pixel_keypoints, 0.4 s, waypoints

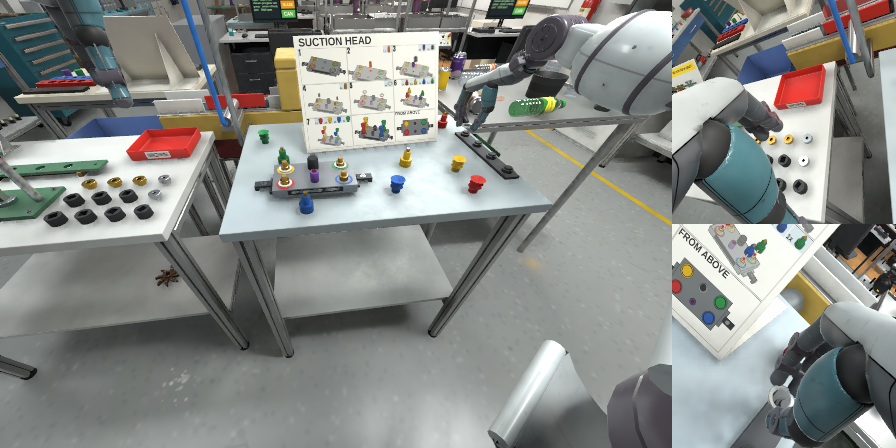R 411 -315 762, 1 71 71, -45 -63 63, 23, tips 21 35 153, 34 79 155, 9 78 155. L -333 -212 367, 0 71 71, 62 55 -55, 119, tips 22 14 152, 30 -130 154, 6 -130 154. Base. Camera 375, 0 -71 -71

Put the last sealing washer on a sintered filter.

R618284378607359399598353386t501508498i499497499m500496498 L211127497284305498273273498 B500500500
